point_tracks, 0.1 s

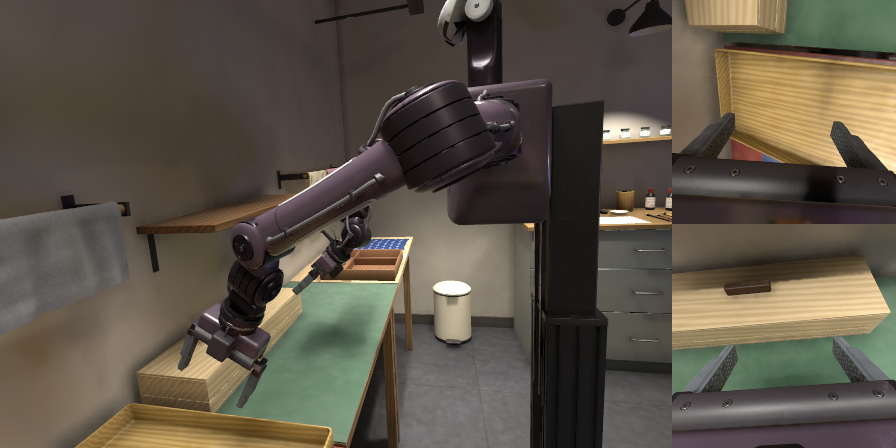R -88 167 1087, -69 65 31, 26 -18 95, 110. L -208 265 648, -41 87 28, 88 46 -16, 110. Base. Camera 519, -7 -98 -17
0: (332.9, 255.1, 1.050)
1: (295.8, 289.3, 1.026)
2: (311.3, 274.5, 1.149)
10: (236.4, 322.7, 0.615)
11: (244.9, 399.2, 0.638)
12: (181.9, 359.3, 0.659)
base: (0.000, 0.000, 0.000)

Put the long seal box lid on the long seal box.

done
